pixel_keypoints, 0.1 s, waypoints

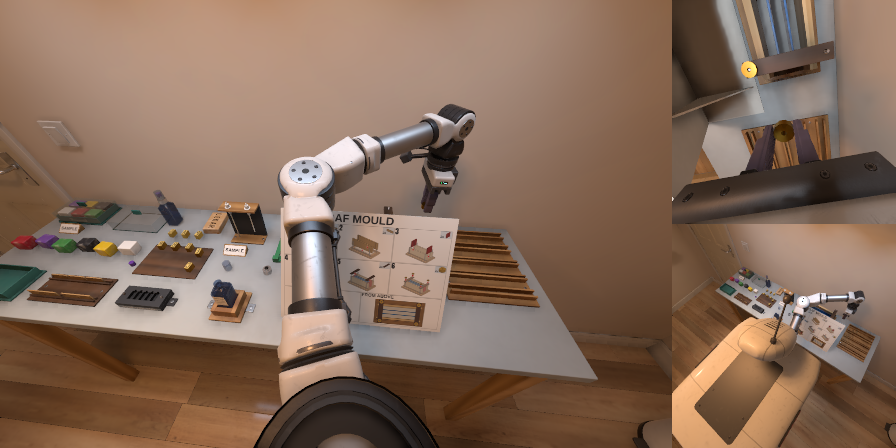R 256 -55 664, 0 74 68, 7 -67 74, 26. Base. Camera 1487, 0 -73 -68

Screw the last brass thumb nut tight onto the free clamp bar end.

R571399590564456595561451565 B500500500
